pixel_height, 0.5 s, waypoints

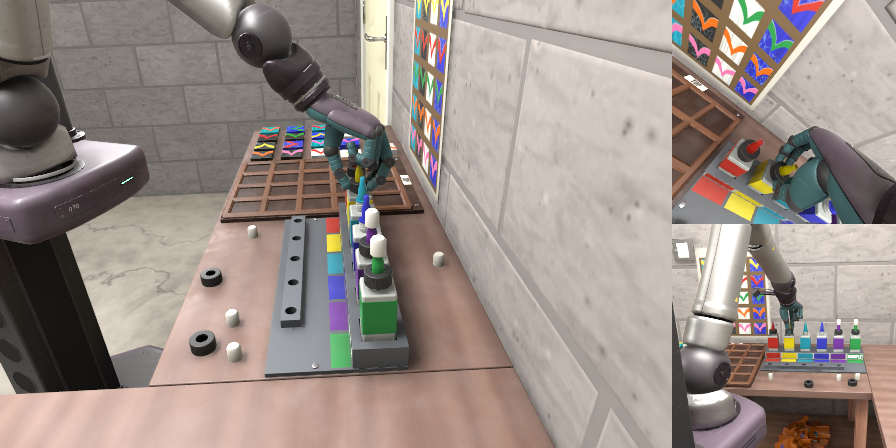R 23 264 633, 3 100 -6, 100 -3 1, 21, tips 13 29 123, 24 65 125, 6 66 125, -10 40 61, -21 39 56. Base. Camera 370, -2 47 88, 100 4 0

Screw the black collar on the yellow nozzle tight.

R358179106499550499485t507518495i498491498m499488495r500501495l500501496 B500500500
